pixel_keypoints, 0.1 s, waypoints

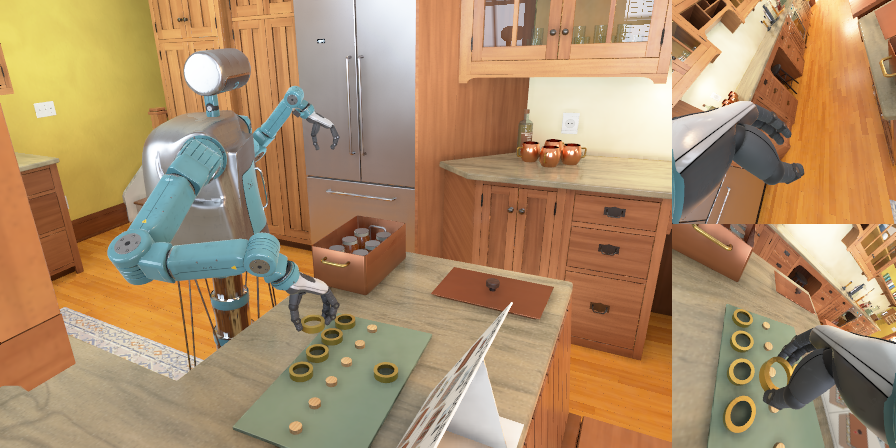R -53 219 1126, 4 93 35, 90 -19 40, 48, tips 15 15 125, 24 78 125, 6 78 125. L -43 -305 1957, 5 93 36, -99 10 -11, 44, tips 15 -18 124, 24 -76 125, 6 -76 126. Base. Camera 735, -5 -93 -36

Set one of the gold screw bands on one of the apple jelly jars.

R491534543484608542502597543t502514498i499493499m500494499 L486337500479384500498382500t500500500i500500500 B500500500
